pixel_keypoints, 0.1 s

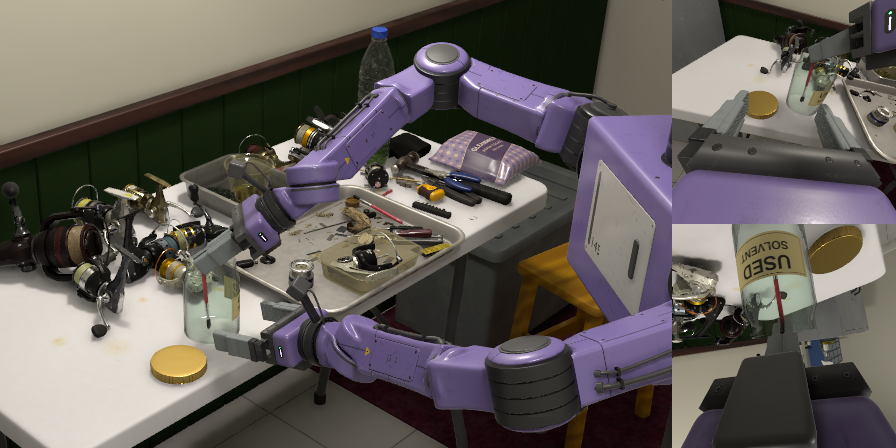R -202 58 1724, -81 57 17, 15 47 -87, 4. L -131 149 1634, -79 -9 61, 60 -35 72, 94. Camera 998, 4 -88 -47

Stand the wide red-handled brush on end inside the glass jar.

R430493501368550504370568497 L473669500435626500384675500
